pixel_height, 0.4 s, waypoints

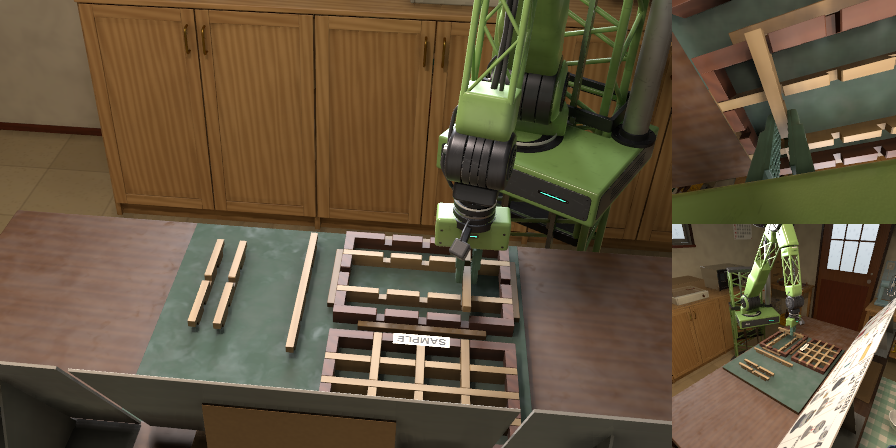R 213 903 1036, 0 100 0, -99 0 12, 11. Camera 954, 0 60 80, 100 0 0

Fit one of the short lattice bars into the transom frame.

R463291029500499501489
